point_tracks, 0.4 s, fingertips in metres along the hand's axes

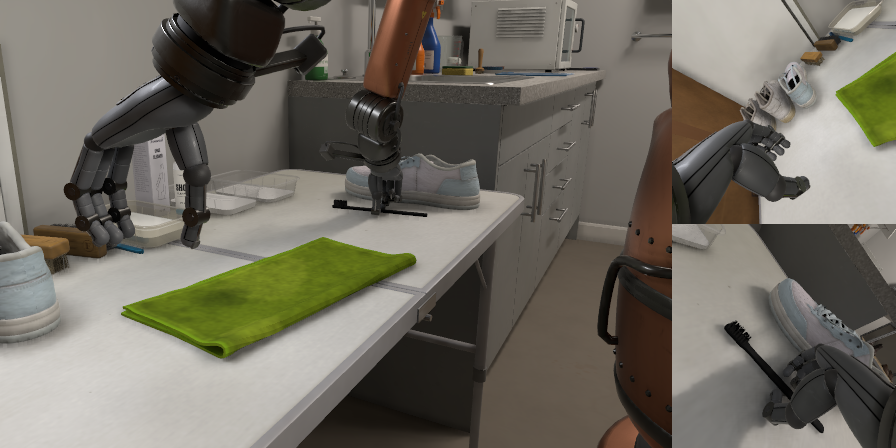R 82 -19 1071, -2 96 28, 35 -26 90, 12, tips 14 22 91, 14 57 91, 5 37 62, -8 34 56. L -132 3 424, -1 96 28, 96 9 -26, 43, tips 13 -12 104, 18 -67 105, 3 -67 106, -11 -68 102. Camera 275, 0 -96 -28
0: (382.7, 147.6, 1.037)
1: (377.2, 214.8, 1.056)
2: (382.1, 210.6, 1.085)
3 thumb: (0.014, 0.022, 0.091)
4 index: (0.014, 0.057, 0.091)
5 middle: (0.005, 0.037, 0.062)
6 ring: (-0.008, 0.034, 0.056)
10: (140.2, 55.9, 0.390)
11: (192.8, 231.7, 0.415)
12: (116.6, 224.0, 0.432)
13 thumb: (0.013, -0.012, 0.104)
14 index: (0.018, -0.067, 0.105)
15 middle: (0.003, -0.067, 0.106)
16 ring: (-0.011, -0.068, 0.102)

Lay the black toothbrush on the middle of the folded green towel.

0: (382.2, 148.7, 1.036)
1: (377.3, 215.6, 1.058)
2: (381.3, 212.2, 1.081)
3 thumb: (0.014, 0.025, 0.091)
4 index: (0.014, 0.051, 0.092)
10: (139.6, 56.3, 0.390)
11: (192.6, 231.9, 0.416)
12: (115.9, 224.2, 0.432)
13 thumb: (0.013, -0.011, 0.105)
14 index: (0.017, -0.068, 0.106)
16 ring: (-0.011, -0.067, 0.102)
